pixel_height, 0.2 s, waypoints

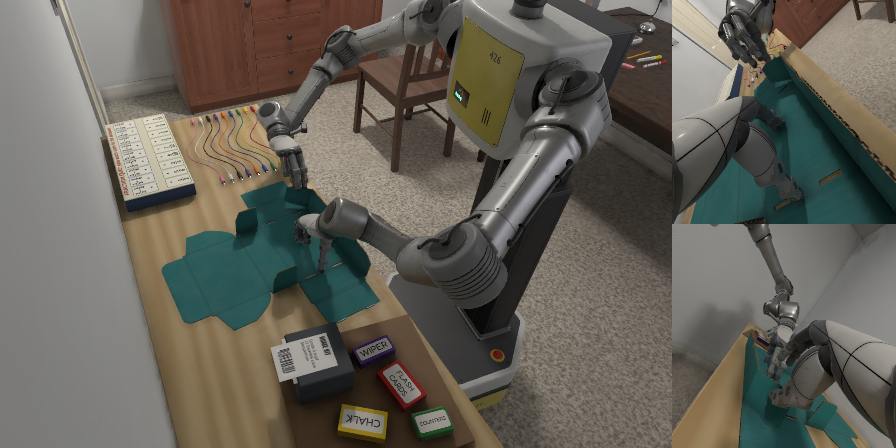R -75 828 1016, 21 76 -61, 25 -65 -72, 46, tips 13 18 134, 25 81 135, 7 81 135, -11 44 71. L -32 895 835, -14 99 -5, 52 3 -85, 98, tips 9 7 134, 24 -108 136, 6 -107 135, -11 -46 62. Base. Camera 911, 2 69 72, 100 -3 0

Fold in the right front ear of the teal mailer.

R305196087500498500497t500502500i500500500m501500500r500500499 L312252008499499499485t500493501i501502501m500501501r500500500 B500500500
